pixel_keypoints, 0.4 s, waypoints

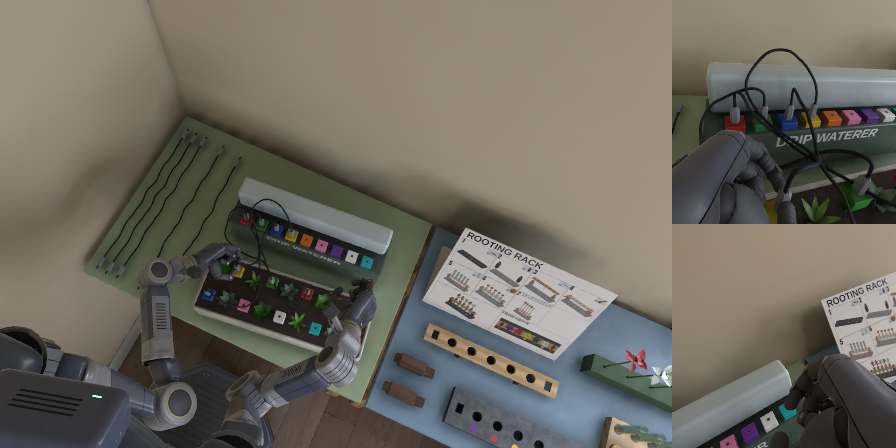R 23 145 1210, -37 -40 84, 90 -38 22, 12, tips 18 28 106, 17 66 107, 6 43 74, -10 40 66, -21 39 60. L -261 120 1366, 60 48 64, -31 88 -37, 2, tips 17 -34 107, 18 -58 108, 6 -45 63, -10 -43 56, -22 -42 51. Base. Camera 1477, 8 -35 -93

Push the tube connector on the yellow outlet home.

R530630501502594500515584502t500499500i500500500m500500499r500500500l500500499 L369535506401569505403563503t503477485i505521486m500501500r500500500l501501500 B501500500
